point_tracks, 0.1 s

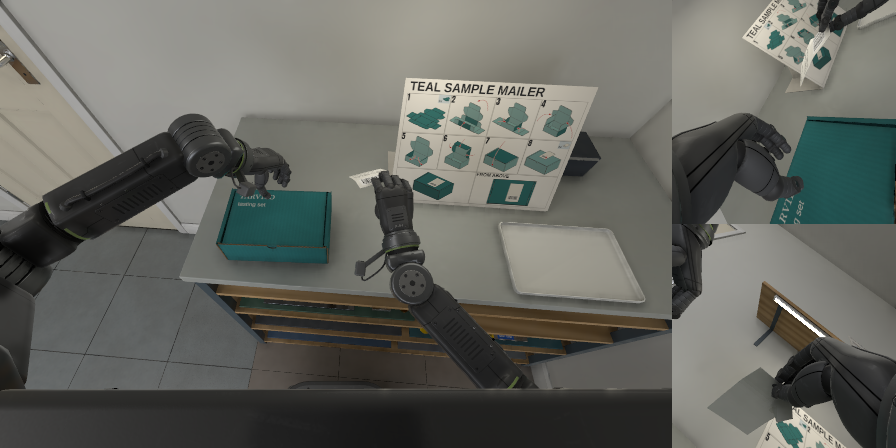R 80 -78 573, -12 -60 79, -11 -78 -61, 0, tips 12 36 105, 18 44 105, 3 45 105, -10 38 101, -23 42 91. L -127 -75 613, 0 54 84, -64 65 -41, 30, tips 12 -18 105, 18 -61 105, 4 -61 105, -10 -61 103, -23 -63 92. Base. Head 0 57. Camera 647, 0 -54 -84
0: (393.1, 219.2, 0.479)
1: (376.4, 187.1, 0.580)
2: (376.1, 178.2, 0.567)
3: (0.012, 0.036, 0.105)
4: (0.018, 0.044, 0.105)
5: (0.003, 0.045, 0.105)
6: (-0.010, 0.038, 0.101)
7: (-0.023, 0.042, 0.091)
10: (262.3, 142.9, 0.512)
11: (265.3, 194.4, 0.603)
12: (282.8, 180.0, 0.624)
13: (0.012, -0.018, 0.105)
14: (0.018, -0.061, 0.105)
15: (0.004, -0.061, 0.105)
16: (-0.010, -0.061, 0.103)
17: (-0.023, -0.063, 0.092)
base: (0.000, 0.000, 0.000)
head: (-0.001, 1.000)

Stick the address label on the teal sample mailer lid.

0: (396.5, 219.7, 0.479)
1: (379.1, 187.4, 0.580)
2: (378.9, 178.6, 0.567)
3: (0.014, 0.047, 0.101)
4: (0.017, 0.035, 0.101)
5: (0.004, 0.041, 0.103)
6: (-0.010, 0.039, 0.101)
10: (265.5, 142.7, 0.511)
11: (267.7, 194.3, 0.602)
12: (285.2, 180.0, 0.623)
13: (0.013, -0.017, 0.105)
14: (0.017, -0.061, 0.105)
15: (0.004, -0.062, 0.105)
base: (-0.003, 0.024, -0.021)
